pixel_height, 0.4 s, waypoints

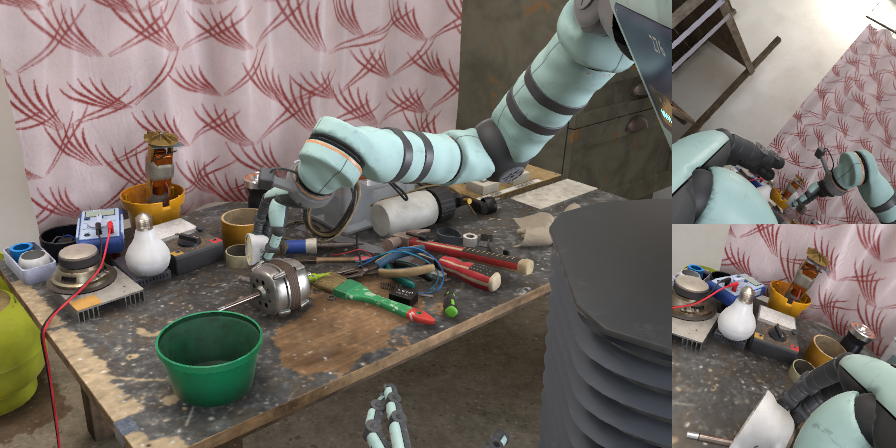R -101 420 902, -33 94 -10, -33 -2 94, 28, tips 13 19 104, 17 61 106, 3 58 104. L 89 387 490, 27 -12 96, 94 27 -23, 81, tips 13 10 103, 18 -89 104, 3 -89 105. Camera 550, 0 39 92, 100 0 0

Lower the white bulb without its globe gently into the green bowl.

R199308113500492500485t502516496i500486496m500499500 L442418163
